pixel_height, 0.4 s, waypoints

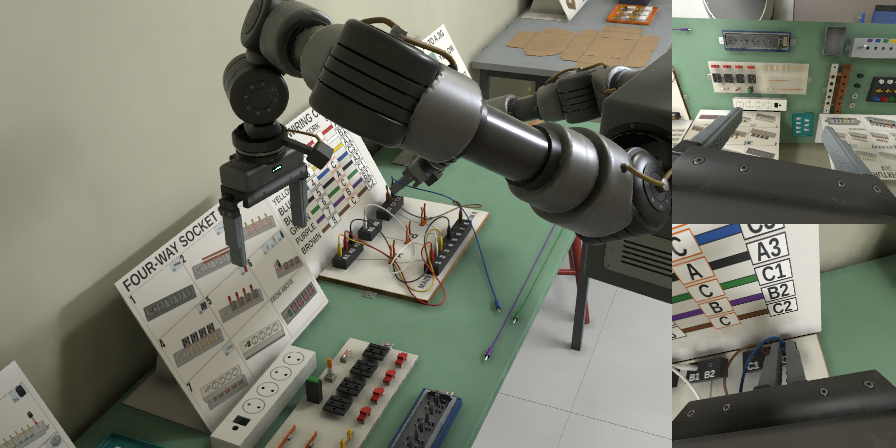R 101 931 1823, -64 70 32, 45 0 89, 7. L -115 568 983, 0 100 0, -62 0 -78, 110. Base. Camera 998, -2 49 87, 100 5 0

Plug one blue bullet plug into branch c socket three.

R396188061500500499493 L268235429500500500500 B500500500
